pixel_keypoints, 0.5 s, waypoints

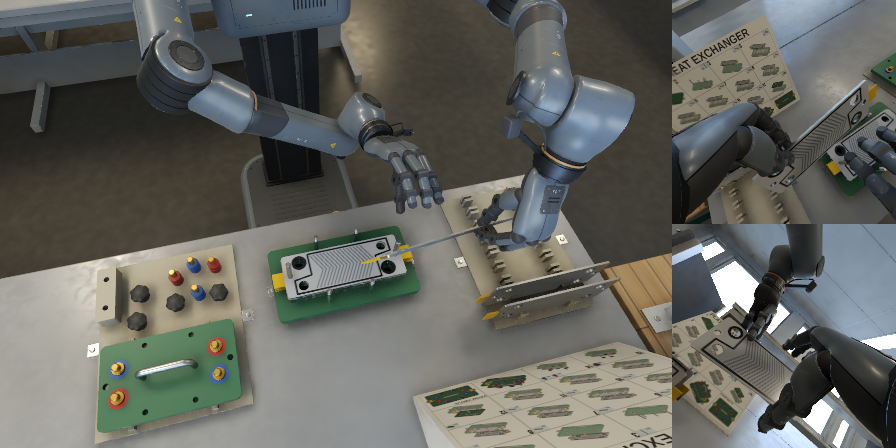R 134 -36 715, 20 98 -3, 27 -9 -96, 96, tips 17 -13 122, 29 106 123, 6 107 125, -18 107 121. L 239 5 663, -34 19 92, -9 -98 18, 0, tips 18 -38 123, 24 -55 125, 6 -50 124, -14 -43 56. Base. Camera 803, 2 -52 -86

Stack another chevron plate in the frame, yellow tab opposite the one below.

R583379508589489476622457477t500500500i500500500m500500500r500499500 L709478500647493499649512499t503472487i499513494m500513492r500500500 B500500500
